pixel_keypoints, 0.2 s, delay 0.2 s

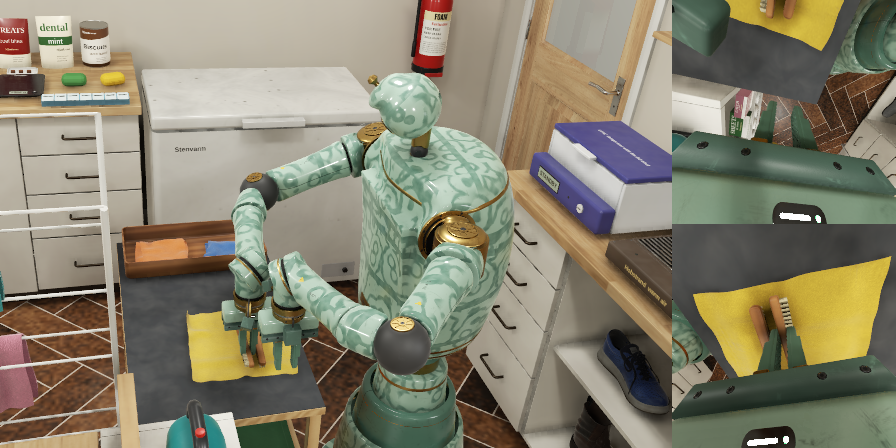R -194 274 1702, -9 86 50, -96 7 -28, 10. L -100 275 1545, -8 86 51, 96 -8 28, 22. Base. Camera 1132, 8 -86 -50

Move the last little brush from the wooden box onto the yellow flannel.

R413619501421683502402686499 L452632500 B500500500
